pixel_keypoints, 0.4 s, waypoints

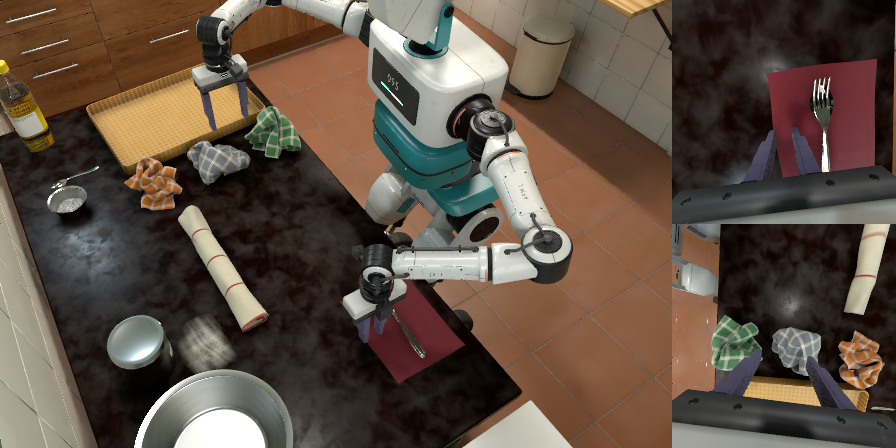R -285 -280 1499, 0 64 77, -85 40 -34, 82. L 79 242 1264, -1 64 76, 85 -40 34, 28. Base. Camera 1897, 0 -64 -77

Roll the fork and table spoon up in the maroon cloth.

R386286500 L538617502543654501528666503 B500500500
